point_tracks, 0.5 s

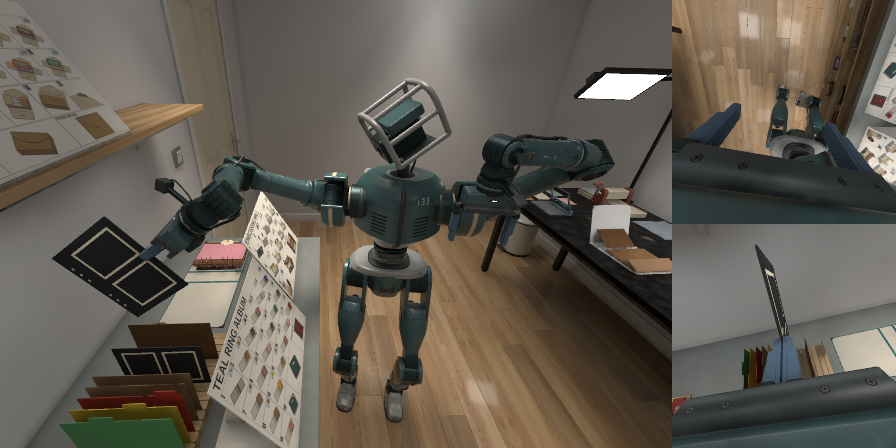R -387 60 622, -82 51 25, -4 -49 87, 0. L 339 31 722, -2 87 50, -99 -8 9, 110. Base. Camera 1649, 2 -87 -50
0: (188.3, 222.6, 0.592)
1: (145.0, 255.1, 0.613)
2: (149.9, 249.4, 0.631)
10: (490.3, 189.8, 0.663)
11: (448.6, 234.0, 0.728)
12: (504.9, 238.3, 0.716)
base: (0.000, 0.000, 0.000)

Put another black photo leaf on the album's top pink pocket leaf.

0: (188.3, 222.5, 0.592)
1: (145.0, 255.0, 0.613)
2: (149.9, 249.4, 0.631)
base: (-0.060, -0.016, -0.132)
